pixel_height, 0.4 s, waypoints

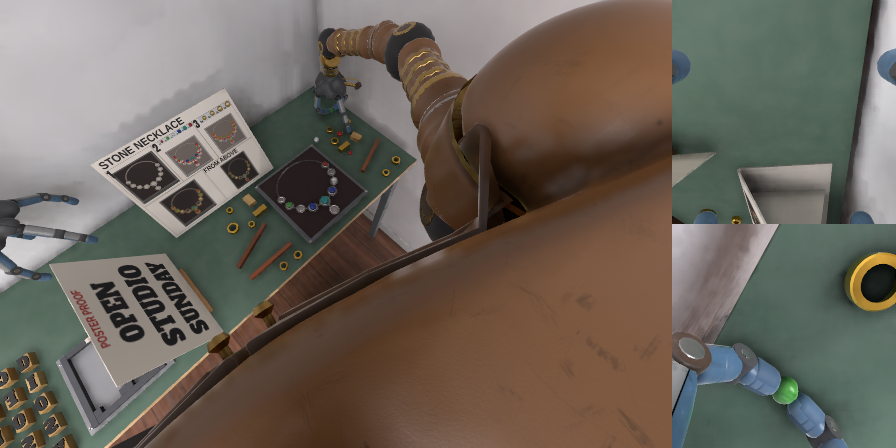R -19 812 891, 0 100 0, -85 0 -53, 16, tips 0 -18 162, 140 0 163, 0 17 162, -140 0 163. L -758 643 238, 15 98 14, -99 13 10, 190, tips 0 105 179, 105 0 179, 0 -105 179, -105 0 179. Base. Camera 811, 0 92 40, 100 0 0

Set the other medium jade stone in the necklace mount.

R330110002500500500485t500504497i492500506m500493496r508500506 L057236168500500500499t500500500i500500501m500500501r500500501 B500500500
